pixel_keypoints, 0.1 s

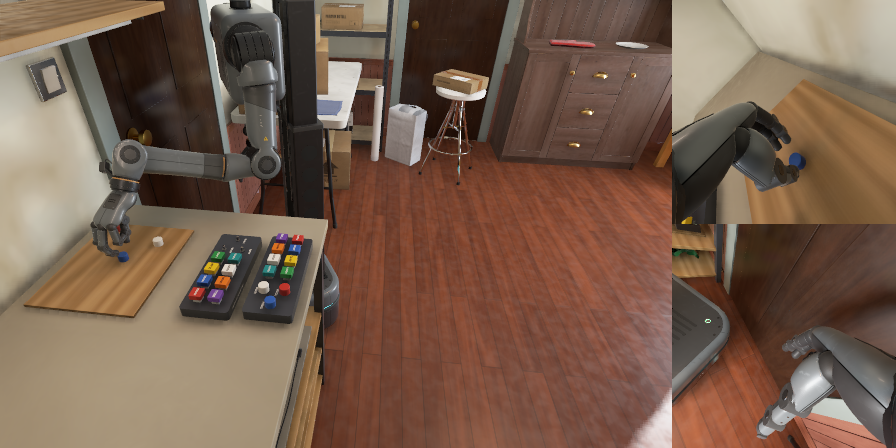R -402 -238 1886, 22 74 63, -90 40 -15, 96, tips 17 -13 122, 29 106 123, 6 107 125, -18 107 121. L -540 50 979, -1 82 57, 28 -55 79, 33, tips 17 -22 123, 26 -71 125, 6 -71 124, -13 -40 67. Base. Camera 1468, 1 -82 -58

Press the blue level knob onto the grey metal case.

R406392500 L267467500289520497276537503t500500500i500500500m500500500r500500500 B500500500
